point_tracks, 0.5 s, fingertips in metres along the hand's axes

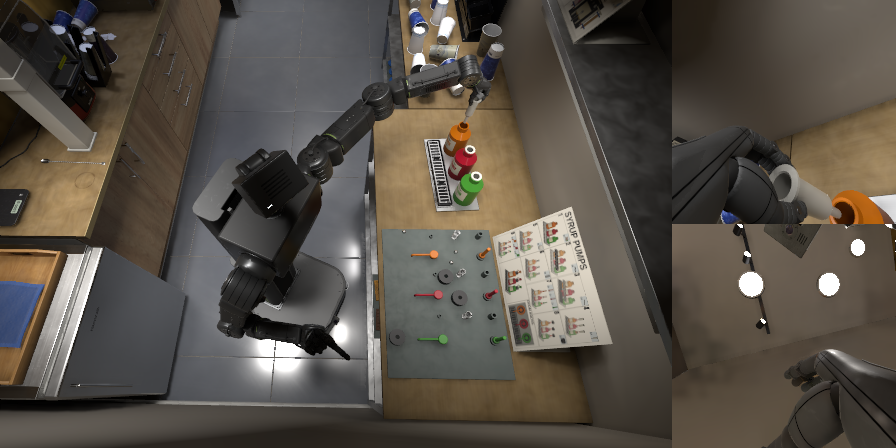R 1 307 852, 65 21 -73, -52 -58 -63, 81, tips 13 -10 103, 18 89 104, 3 90 105, -11 90 102, -24 88 86. L 510 -449 1274, 3 40 92, -87 47 -18, 22, tips 13 -19 104, 20 -54 105, 5 -54 106, -9 -36 47, -18 -35 43. Base. Camera 1275, -1 -42 -91
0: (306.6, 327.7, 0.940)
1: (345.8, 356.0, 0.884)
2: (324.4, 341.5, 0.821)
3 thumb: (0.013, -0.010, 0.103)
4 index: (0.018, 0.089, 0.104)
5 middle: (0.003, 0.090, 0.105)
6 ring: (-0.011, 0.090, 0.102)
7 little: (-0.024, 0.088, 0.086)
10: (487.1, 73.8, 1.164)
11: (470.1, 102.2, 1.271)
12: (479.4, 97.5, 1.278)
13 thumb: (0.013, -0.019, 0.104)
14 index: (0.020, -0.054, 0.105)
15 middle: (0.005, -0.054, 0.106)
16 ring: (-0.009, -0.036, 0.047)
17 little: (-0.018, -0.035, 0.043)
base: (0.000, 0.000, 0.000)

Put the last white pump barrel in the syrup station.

0: (306.6, 327.7, 0.940)
1: (345.9, 356.0, 0.884)
2: (324.4, 341.6, 0.821)
10: (482.0, 82.6, 1.199)
11: (468.2, 108.8, 1.306)
12: (474.0, 105.8, 1.311)
13 thumb: (0.014, -0.033, 0.101)
14 index: (0.019, -0.046, 0.103)
15 middle: (0.005, -0.045, 0.102)
16 ring: (-0.009, -0.036, 0.046)
17 little: (-0.018, -0.034, 0.044)
